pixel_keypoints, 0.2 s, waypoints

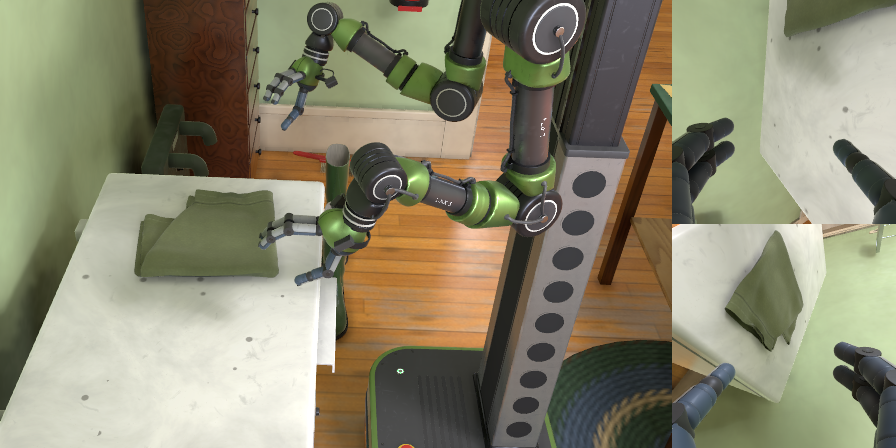R -128 -258 1799, -54 80 -28, -22 -45 -87, 89, tips 0 -54 146, 12 53 147, -12 52 147. L -87 60 1358, -85 42 31, 52 67 53, 90, tips 0 54 145, 12 -53 147, -12 -53 147. Base. Camera 1929, 4 -79 -61

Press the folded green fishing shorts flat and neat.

R482267502456344502441295502t500499500i500500500m500501500 L512505498470580499434515497t500500501i500500500m500500500 B500500500
